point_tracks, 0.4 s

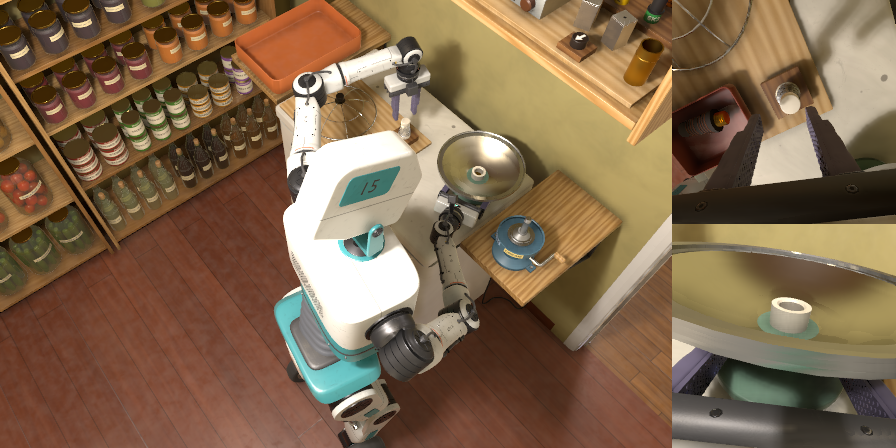R 435 -129 1900, 50 -61 61, 86 42 -29, 110. L 215 -350 1897, 4 50 86, 93 -33 14, 51. Base. Camera 1582, -2 -53 -85
0: (458.9, 204.5, 1.827)
1: (454.3, 173.7, 1.919)
2: (492.7, 190.3, 1.881)
10: (405.7, 84.9, 1.794)
11: (413.8, 108.2, 1.902)
12: (393.2, 115.0, 1.892)
base: (0.000, 0.000, 0.000)

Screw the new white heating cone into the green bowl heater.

0: (458.9, 205.9, 1.832)
1: (454.1, 175.6, 1.925)
2: (492.1, 192.3, 1.889)
10: (408.3, 83.2, 1.809)
11: (415.0, 107.2, 1.918)
12: (395.3, 114.4, 1.903)
